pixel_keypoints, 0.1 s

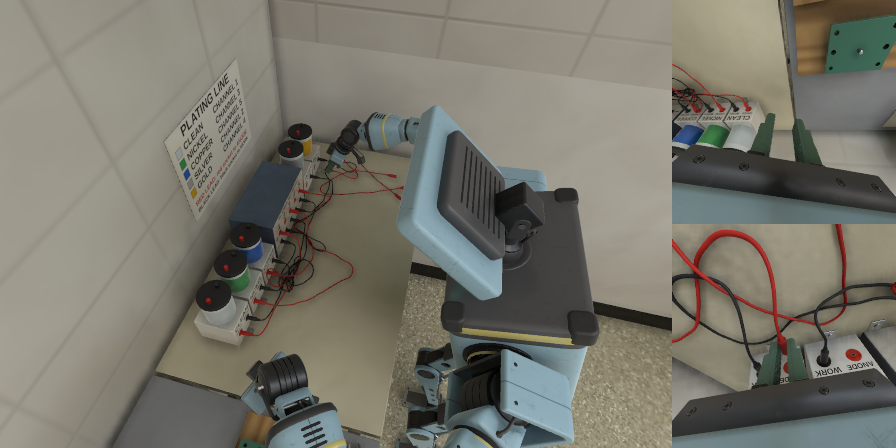R -27 -219 1567, -42 51 75, -25 73 -63, 10. L -166 349 864, -36 39 85, -58 62 -53, 26. Base. Camera 1109, 1 -64 -77

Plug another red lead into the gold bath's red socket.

R505386500493414498491419503 L435733500 B500500500
